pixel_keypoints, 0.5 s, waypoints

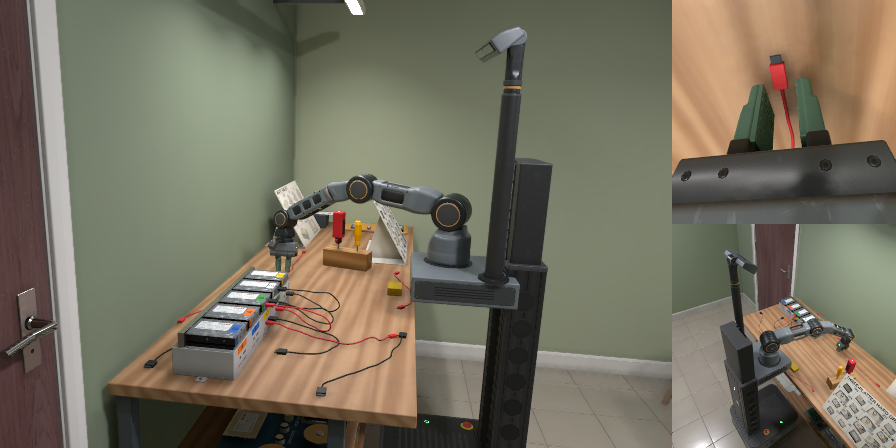R -200 170 1932, -6 100 3, -99 -6 16, 24. Base. Camera 598, 3 -98 -20

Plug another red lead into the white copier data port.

R449527501451575501443574500 B500500500
